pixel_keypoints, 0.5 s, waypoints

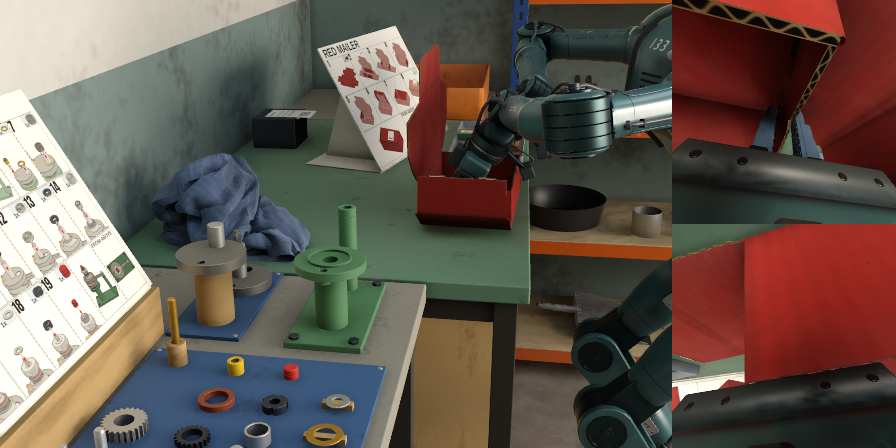R 278 -99 1701, -54 72 43, -26 33 -90, 2. L 197 -28 1481, -47 77 44, -28 34 -90, 20. Base. Camera 523, -3 -94 -34

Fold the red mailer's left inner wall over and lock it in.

R670364502633429500633432504 L642320469619423465624409474 B500500500
